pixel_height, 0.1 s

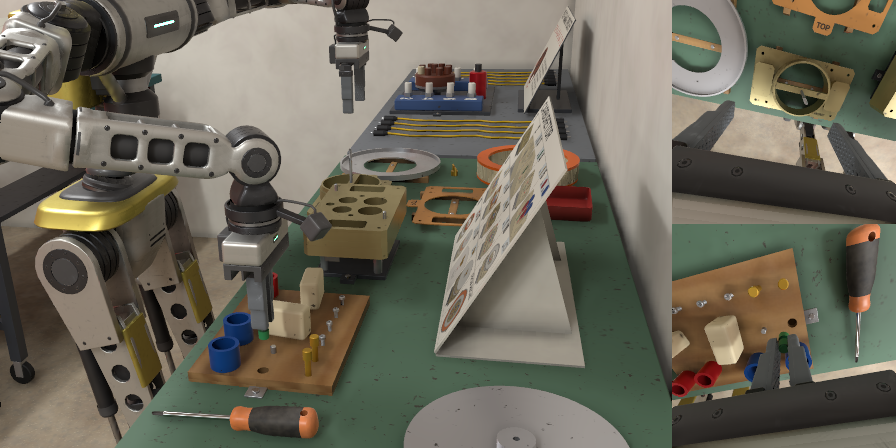R -109 443 845, 0 100 0, -23 0 -97, 11. L 26 316 1524, 1 100 0, -22 0 -98, 110. Base. Camera 529, -1 36 93, 100 4 0

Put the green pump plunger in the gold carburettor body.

R271287104500500500497 L353100213 B500500500
